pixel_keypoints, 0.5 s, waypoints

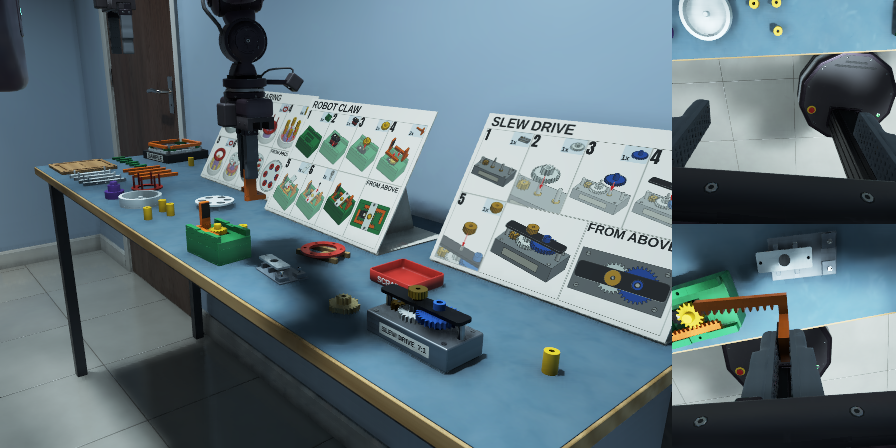R -147 -90 970, 0 96 28, 54 23 -81, 8. L -451 -371 1213, 0 96 28, 51 24 -82, 110. Base. Camera 375, 0 -96 -29

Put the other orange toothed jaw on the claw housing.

R387339576388438570394440580 L281148500 B500500500
